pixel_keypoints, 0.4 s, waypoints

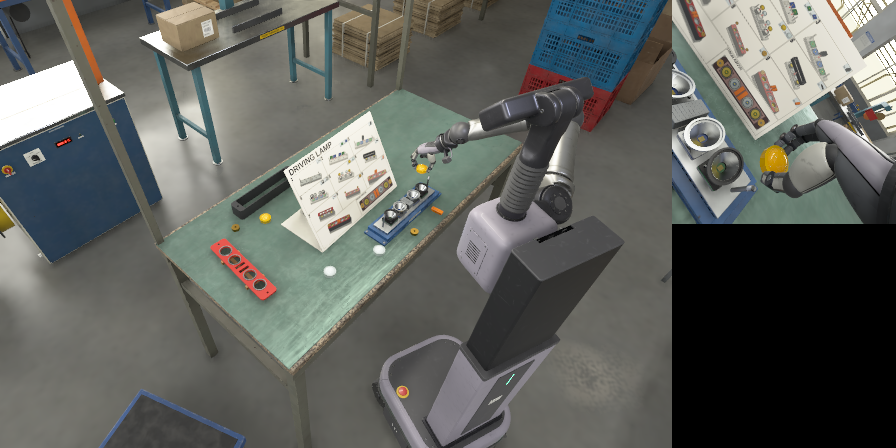R 302 -199 1540, -2 68 74, -85 -40 34, 32, tips 12 16 104, 21 60 105, 5 61 105, -8 36 47. Base. Camera 1915, 1 -68 -74

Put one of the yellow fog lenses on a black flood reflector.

R591394495589438496581431495t503526492i498486497m500486495r500499501 B500500500
